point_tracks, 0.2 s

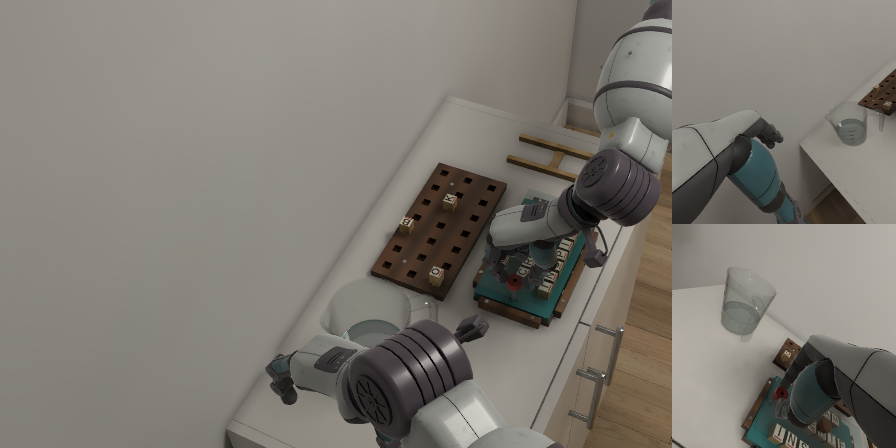R 275 80 1447, 7 65 76, -91 -26 31, 7, tips 21 39 153, 24 78 154, 9 55 79. L 10 215 1055, 9 66 75, 76 44 -48, 119, tips 22 14 152, 30 -130 154, 6 -130 154. Camera 1242, -9 -65 -75
0: (521.2, 224.5, 1.356)
1: (523.8, 277.9, 1.442)
2: (506.5, 272.9, 1.451)
3: (0.021, 0.039, 0.153)
4: (0.024, 0.078, 0.154)
5: (0.009, 0.055, 0.079)
10: (334.5, 356.6, 0.965)
11: (393.0, 450.7, 1.022)
12: (297.7, 383.2, 1.088)
13: (0.022, 0.014, 0.152)
14: (0.030, -0.130, 0.154)
15: (0.006, -0.130, 0.154)

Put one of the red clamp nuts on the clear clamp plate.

0: (521.0, 226.4, 1.359)
1: (521.4, 278.8, 1.447)
2: (508.6, 275.1, 1.453)
3: (0.022, 0.047, 0.151)
4: (0.025, 0.070, 0.152)
5: (0.009, 0.056, 0.079)
10: (334.7, 356.6, 0.965)
11: (393.2, 450.7, 1.022)
12: (297.8, 383.2, 1.088)
